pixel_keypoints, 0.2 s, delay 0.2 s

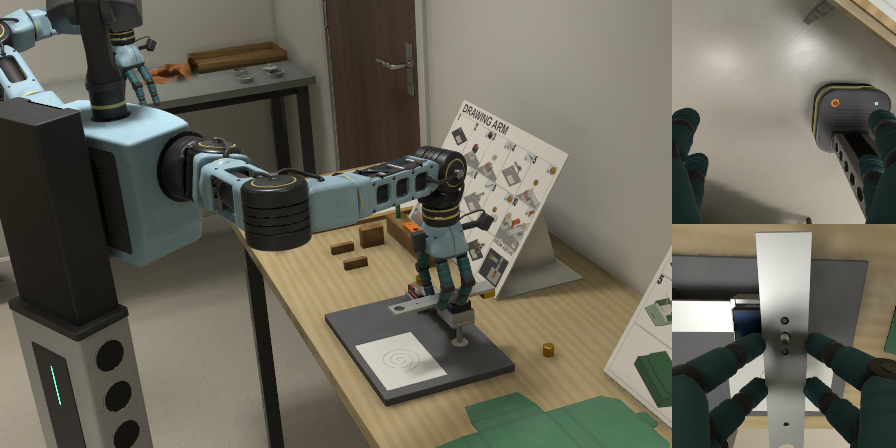R 182 116 1469, 10 92 39, 36 33 -87, 24, tips 19 -19 130, 19 21 131, -19 21 131, -19 -19 131. L -482 -296 2102, 8 91 40, 76 21 -61, 112, tips 19 66 131, 19 -66 131, -19 -66 131, -19 66 131. Base. Camera 830, -8 -91 -40

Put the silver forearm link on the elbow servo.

R604505500601595502615613499t500498500i500502500m500502500r500498500 L289238500 B500500500
